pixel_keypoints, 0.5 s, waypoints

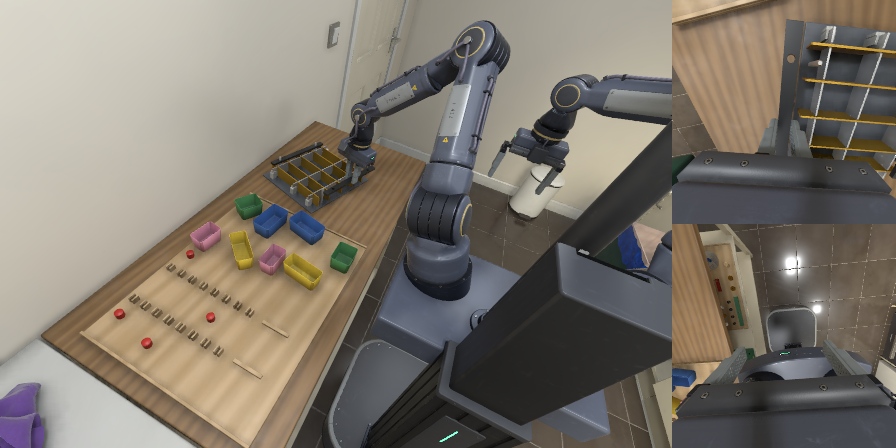R 458 -112 798, -15 70 70, 89 40 -21, 110. L 51 -152 1023, -15 70 70, -72 -56 41, 17. Base. Camera 695, 15 -70 -70

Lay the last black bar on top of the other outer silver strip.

R706371500652420500703448500 L517380511507424506513429513 B500500500
